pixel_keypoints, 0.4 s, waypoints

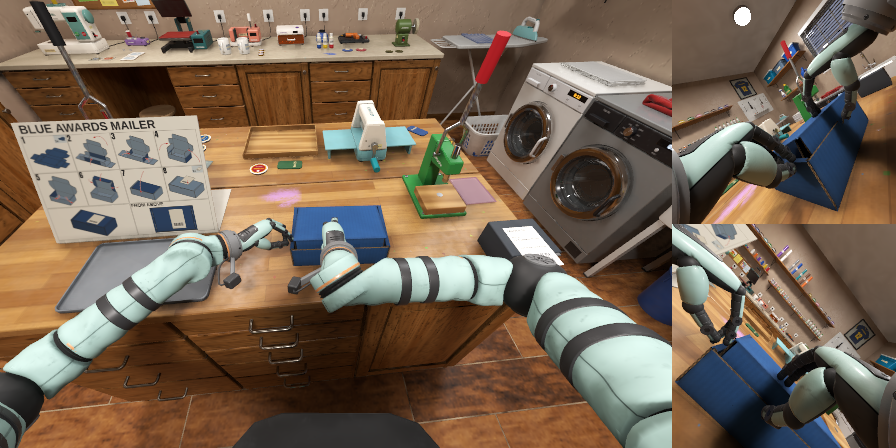R -11 43 578, -2 28 96, -4 -96 27, 37, tips 12 15 104, 18 64 106, 3 65 105. L -119 43 607, 54 36 76, -46 88 -9, 0, tips 13 -39 103, 19 -52 107, 3 -43 105. Base. Head 0 42. Camera 540, 0 -69 -73

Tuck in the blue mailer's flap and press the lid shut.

R494507539494553519494521525t500500500i500498500m501496500 L411502517448535514452524515t500499500i498511497m500501499 B500500500 E500501
